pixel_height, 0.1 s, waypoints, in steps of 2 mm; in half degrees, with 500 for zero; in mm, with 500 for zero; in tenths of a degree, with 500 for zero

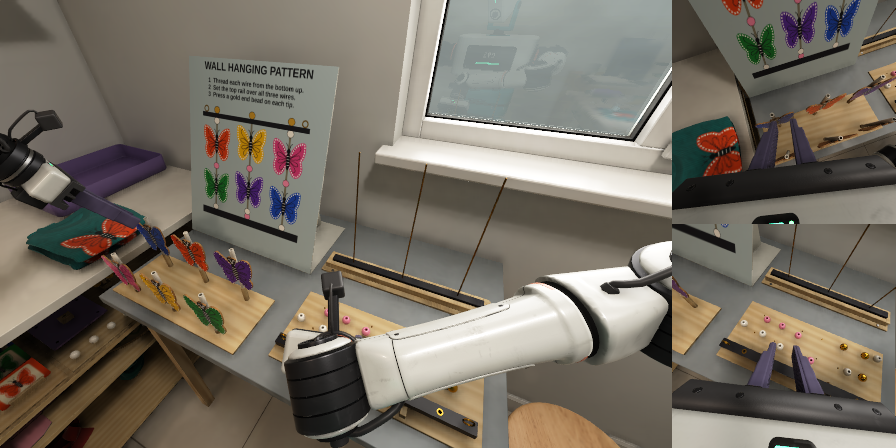R 17 448 256, 10 80 60, 99 0 -16, 30. L -435 337 464, 30 86 41, 81 0 -59, 23. Base. Camera 1248, 0 60 80, 100 0 0

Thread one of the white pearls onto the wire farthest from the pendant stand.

R341338396501502500500 L127215456512489492500 B500500500
